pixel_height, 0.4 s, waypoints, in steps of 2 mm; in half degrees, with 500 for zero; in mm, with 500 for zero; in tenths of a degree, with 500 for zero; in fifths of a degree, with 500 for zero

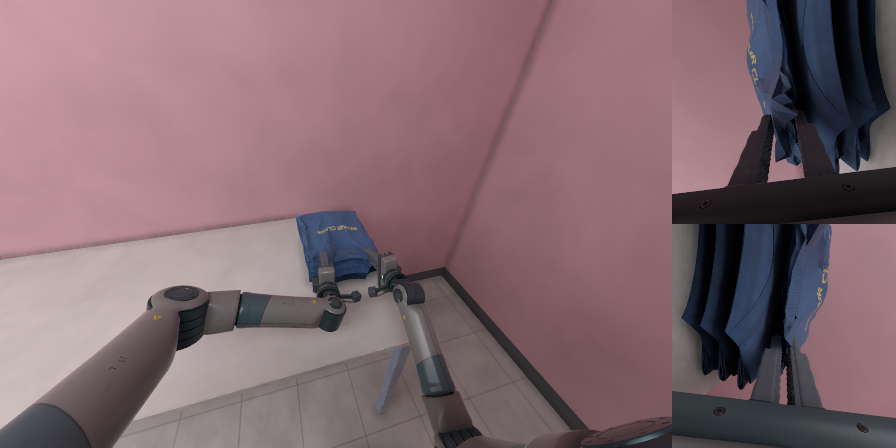R 125 596 644, -33 21 92, -7 -98 20, 7. L -44 587 597, -12 19 98, 2 98 -18, 27. Base. Head -14 36. Camera 1484, 0 58 81, 100 0 0

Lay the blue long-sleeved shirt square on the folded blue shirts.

R368249450498500500523 L323258450496500500503 B500500500
